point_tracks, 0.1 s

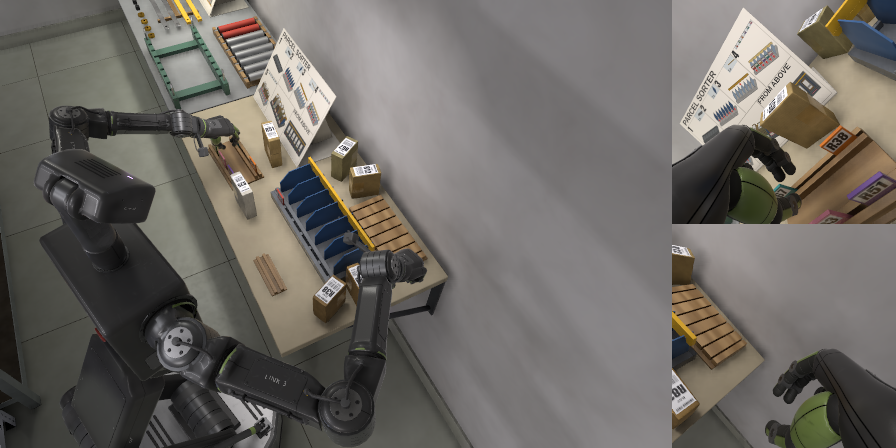R 151 132 1224, -1 58 82, 73 -55 40, 26, tips 15 26 125, 24 67 125, 6 67 125, -10 40 66, -22 39 59. L -359 -266 1685, 0 33 94, -86 48 -17, 19, tips 15 -30 125, 24 -64 125, 7 -64 125, -10 -40 66, -21 -39 59. Base. Camera 1326, 1 -59 -81
0: (403.5, 251.4, 1.126)
1: (391.1, 283.5, 1.215)
2: (404.1, 272.2, 1.233)
3: (0.015, 0.026, 0.125)
4: (0.024, 0.067, 0.125)
5: (0.006, 0.067, 0.125)
6: (-0.010, 0.040, 0.066)
7: (-0.022, 0.039, 0.059)
10: (219.1, 124.6, 1.572)
11: (221.7, 145.7, 1.682)
12: (232.3, 140.3, 1.689)
13: (0.015, -0.030, 0.125)
14: (0.024, -0.064, 0.125)
15: (0.007, -0.064, 0.125)
16: (-0.010, -0.040, 0.066)
17: (-0.021, -0.039, 0.059)
base: (0.000, 0.000, 0.000)

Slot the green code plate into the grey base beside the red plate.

0: (403.4, 251.3, 1.126)
1: (391.1, 283.4, 1.215)
2: (404.1, 272.1, 1.233)
3: (0.015, 0.026, 0.124)
4: (0.024, 0.068, 0.125)
7: (-0.021, 0.039, 0.059)
10: (207.7, 116.1, 1.595)
11: (211.0, 137.3, 1.705)
12: (221.4, 131.9, 1.712)
15: (0.007, -0.065, 0.126)
